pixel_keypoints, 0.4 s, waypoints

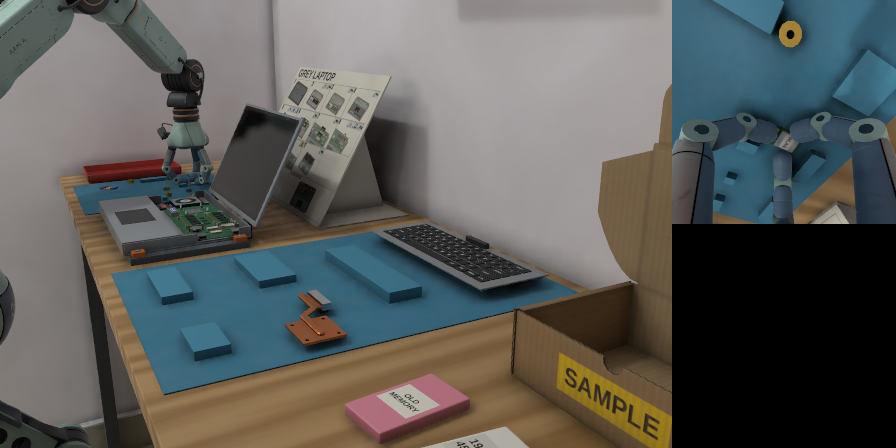R -341 -94 1570, 2 96 27, 92 -13 38, 21, tips 0 -16 132, 14 7 132, -21 11 133. Base. Camera 345, -2 -96 -28

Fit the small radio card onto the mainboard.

R352365501350440503361439499t500501500i496499499m504499499 B500500500
